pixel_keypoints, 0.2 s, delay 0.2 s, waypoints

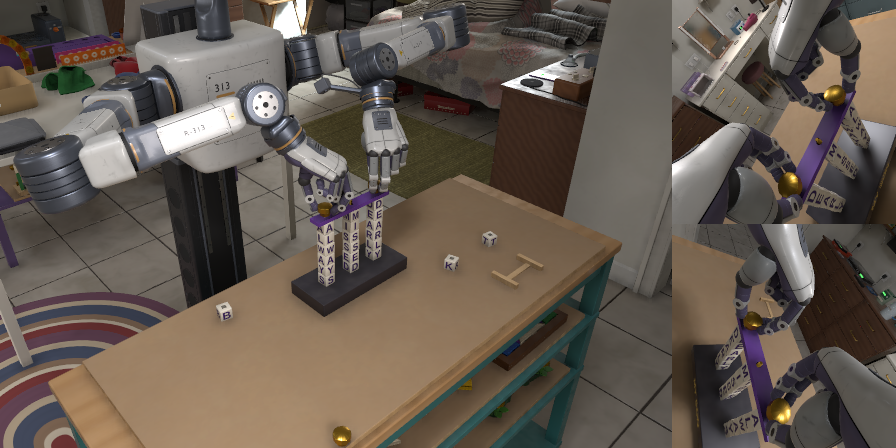R -18 -35 1080, 0 85 53, 100 1 -3, 19, tips 15 27 124, 24 60 126, 6 62 126, -10 40 60, -21 40 55. L 76 -80 1151, 2 84 54, -15 -53 83, 20, tips 15 -28 124, 24 -63 125, 6 -62 125, -10 -40 61, -21 -40 55. Base. Camera 1564, -1 -85 -53

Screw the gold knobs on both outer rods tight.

R487379500483467506493474493t502520494i498488496m500488495r500501497l500502497 L539350500541432493534441507t501480494i498510496m500511495r500500496l500500498 B500500500
